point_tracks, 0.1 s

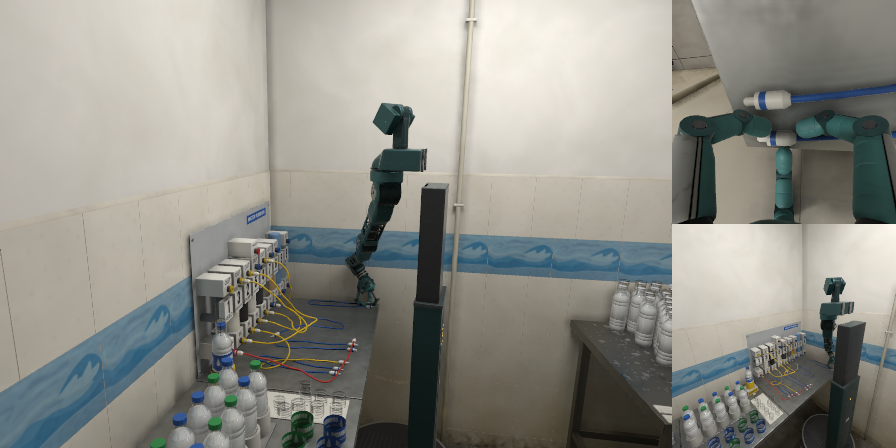R 172 423 2205, 15 95 26, -70 -8 71, 30, tips 0 -23 137, 20 11 136, -21 12 136. Base. Camera 849, 1 -98 -20
0: (364.8, 282.8, 2.174)
1: (371.6, 304.9, 2.188)
2: (364.3, 302.8, 2.223)
3: (0.000, -0.023, 0.137)
4: (0.020, 0.011, 0.136)
5: (-0.021, 0.012, 0.136)
base: (0.000, 0.000, 0.000)

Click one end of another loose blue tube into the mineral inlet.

0: (364.8, 283.0, 2.174)
1: (371.0, 304.9, 2.191)
2: (364.9, 303.1, 2.221)
3: (0.000, -0.018, 0.137)
4: (0.016, 0.009, 0.137)
5: (-0.017, 0.010, 0.136)
